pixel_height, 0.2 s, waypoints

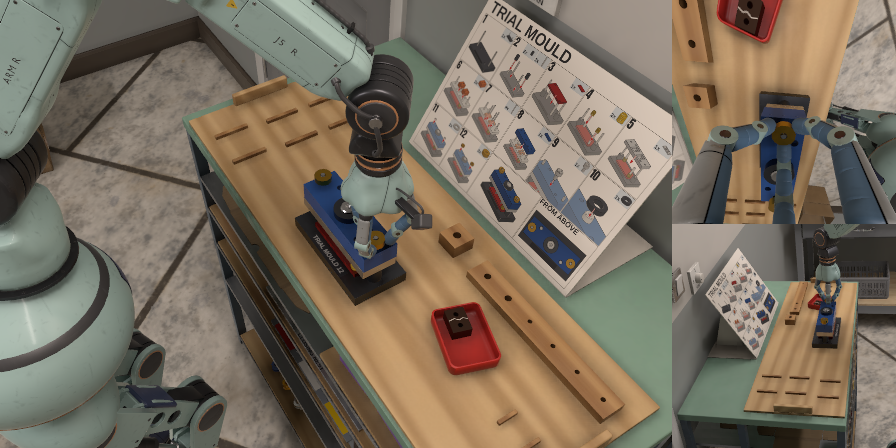R 43 725 605, 1 100 0, -100 1 -10, 23, tips 0 -19 147, 17 10 147, -17 10 146. Base. Camera 848, -1 75 66, 100 2 0

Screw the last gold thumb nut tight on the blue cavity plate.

R375236124500463500507t500496500i504502500m496502500 B500500500
